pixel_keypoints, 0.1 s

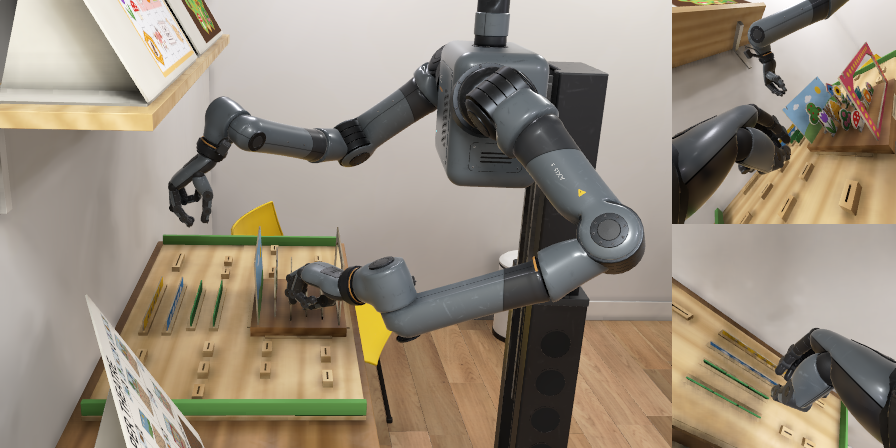R -295 -13 1615, 15 94 32, -99 15 3, 15, tips 17 28 123, 25 59 125, 6 59 124, -12 33 67. L -51 149 1397, -42 69 59, 62 69 -36, 5, tips 19 -52 119, 26 -73 125, 6 -73 125, -12 -33 68. Base. Camera 704, 3 -95 -31

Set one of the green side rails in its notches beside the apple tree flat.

R348436499366516500353519500t500500500i500499499r500500500 L500557500475627500469615499t500500500i500500500m500500500r500500500 B500500500
